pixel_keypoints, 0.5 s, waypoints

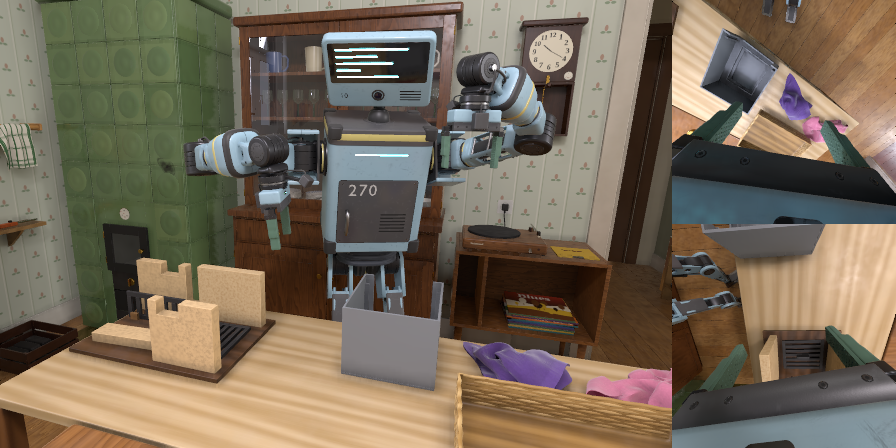R -132 30 974, 10 96 26, -9 27 -96, 110. L 317 -145 954, -1 97 22, 99 -1 10, 110. Base. Camera 543, 2 -97 -22

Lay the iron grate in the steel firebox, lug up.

R411495508440555483393577531 L636330500 B500500500
